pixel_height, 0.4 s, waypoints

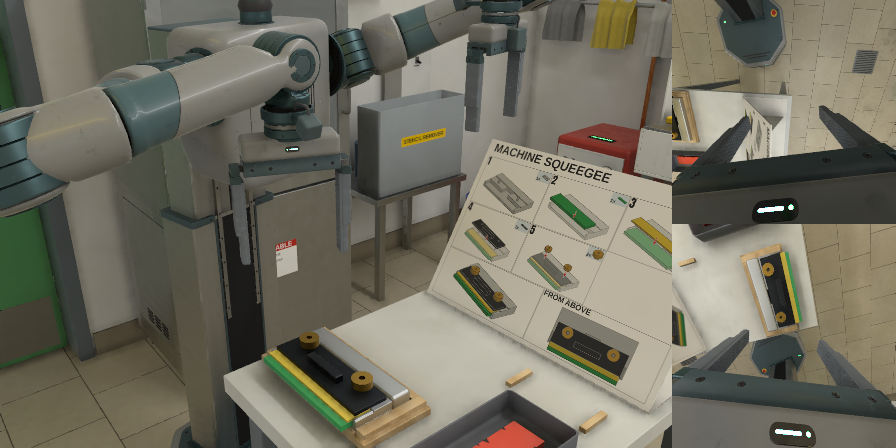R -67 385 815, 0 100 0, -97 0 -24, 128. L 279 283 1145, 0 100 0, 66 0 75, 128. Base. Camera 579, -1 39 92, 100 2 0

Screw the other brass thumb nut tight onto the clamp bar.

done
